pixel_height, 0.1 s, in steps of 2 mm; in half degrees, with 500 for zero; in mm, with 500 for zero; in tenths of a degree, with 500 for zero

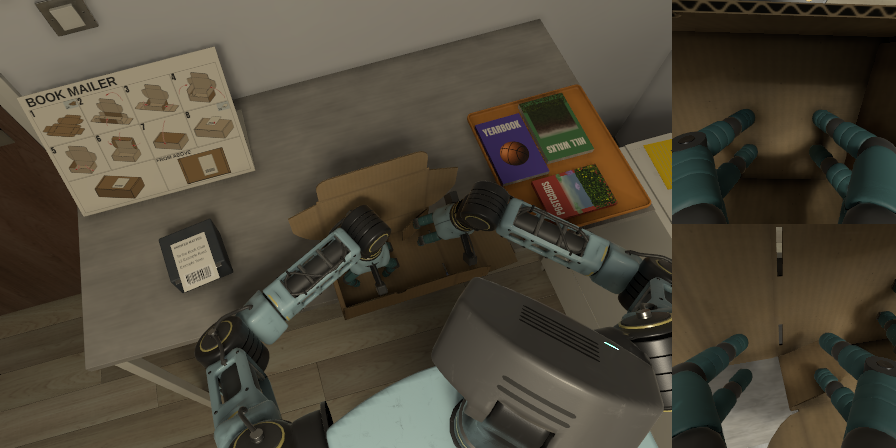R 123 1050 488, -28 93 25, -93 -20 -30, 61, tips 18 -39 131, 19 39 132, -19 37 131, -19 -39 131. L -25 1079 414, -1 100 4, -95 0 -31, 49, tips 19 32 131, 19 -33 131, -19 -33 131, -19 33 131. Base. Camera 1977, -8 90 44, 100 9 0

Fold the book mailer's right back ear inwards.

R457230463489498493501t500500500i500500500m500503500r500500500 L367271442502500501507t499497501i500491502m500500500r500500500 B500500500
